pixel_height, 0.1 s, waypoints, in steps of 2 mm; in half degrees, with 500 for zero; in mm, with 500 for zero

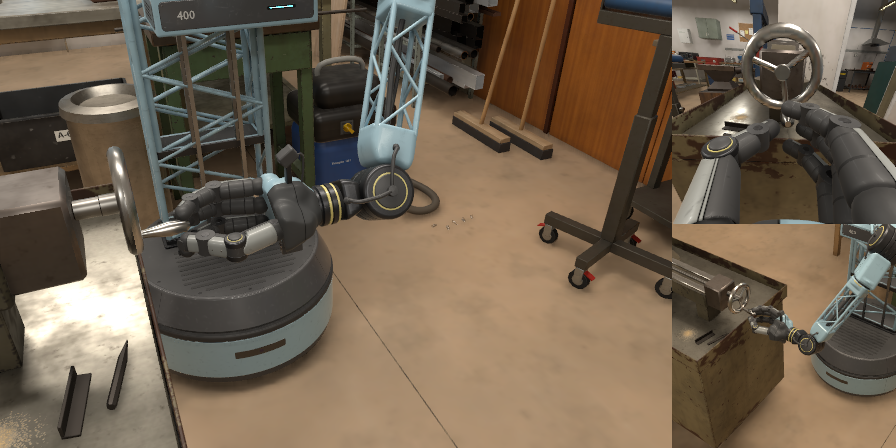R -193 412 640, -92 1 -38, -38 0 92, 21, tips 0 -18 175, 30 5 174, 0 27 178, -30 9 176. Camera 1223, 0 53 85, 100 0 0

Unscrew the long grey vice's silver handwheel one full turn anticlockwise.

R215228406500501500521t500486501i500531503m500510500r500518501
